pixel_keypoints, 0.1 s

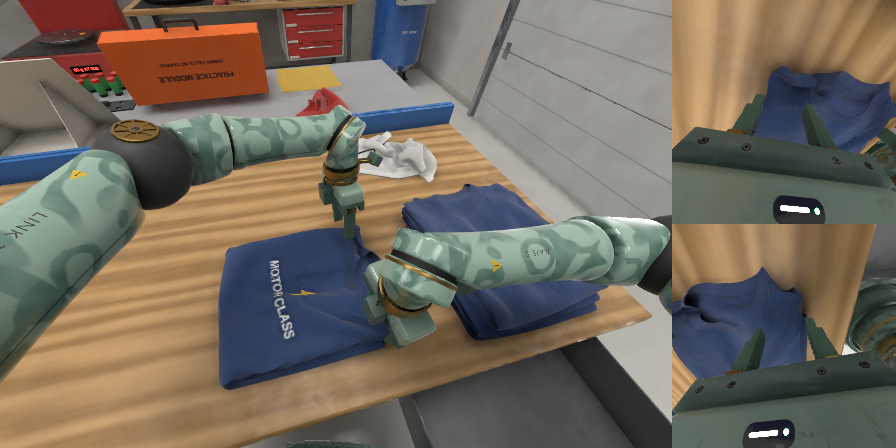R 79 161 455, -6 56 83, 37 78 -50, 57. L 17 1 599, 5 75 66, 37 60 -71, 55. Base. Head 3 49. Camera 1334, 0 -66 -75

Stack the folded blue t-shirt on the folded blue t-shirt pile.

R559604504535606507554677497 L504429507511515501501485505 B500500500
